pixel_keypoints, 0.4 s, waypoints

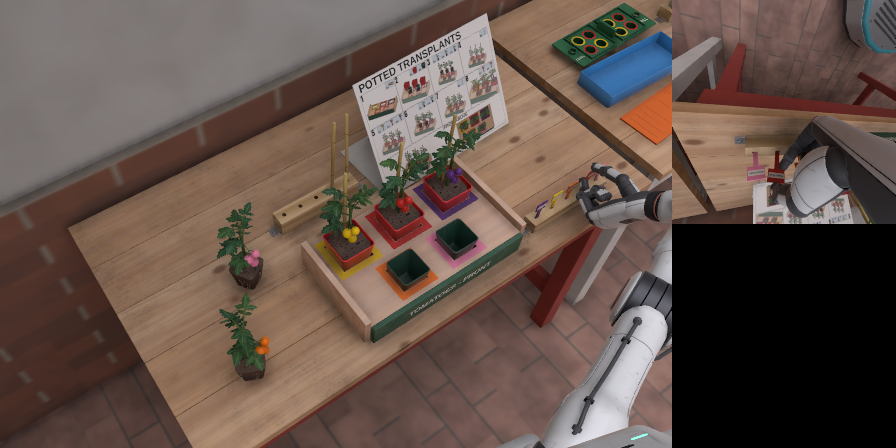R 602 -111 1619, -31 -70 64, -43 70 57, 10, tips 21 43 176, 22 88 178, 10 62 94, -14 59 84, -31 58 76. Base. Camera 2119, 0 -58 -82

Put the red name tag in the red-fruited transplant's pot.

R783475492757417493751428491t500502500i500496499m500500501r500500502l501499501 B500500500
